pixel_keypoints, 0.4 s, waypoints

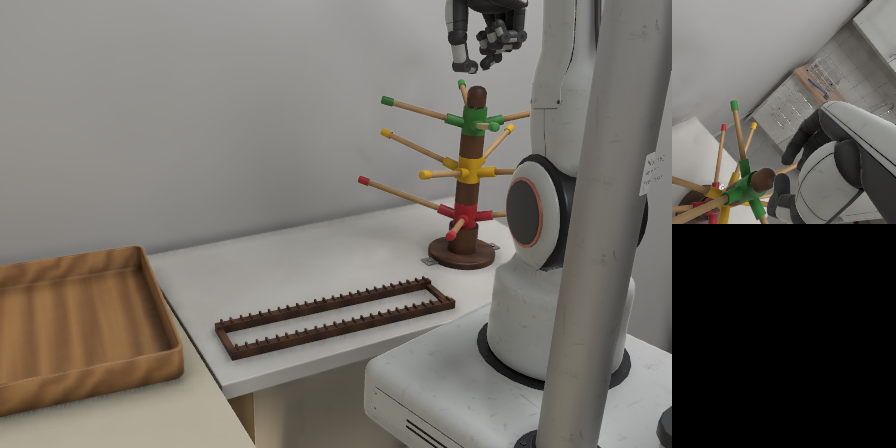R 251 -261 1273, 12 93 36, 76 -32 57, 5, tips 24 48 155, 25 85 157, 9 62 105, -14 57 94, -30 56 85. Base. Camera 617, 2 -92 -40

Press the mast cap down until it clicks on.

R649166495637274500648272498t500500500i500500500m500500500l500499499 B500500500
